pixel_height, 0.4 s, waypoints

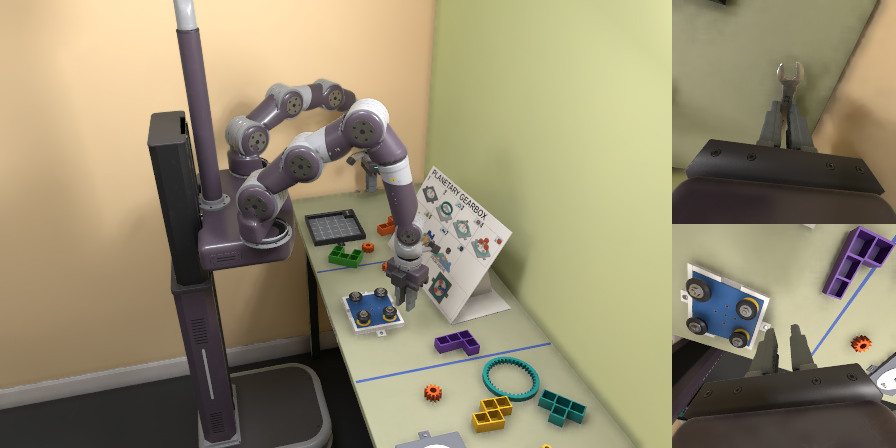R 158 921 1109, 0 100 1, 73 1 -68, 21. L 111 995 1869, -1 100 0, -29 0 96, 13. Base. Camera 1040, -1 52 85, 100 2 0

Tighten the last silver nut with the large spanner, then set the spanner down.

R404301119500500500500 L370188043499501500487 B500500500
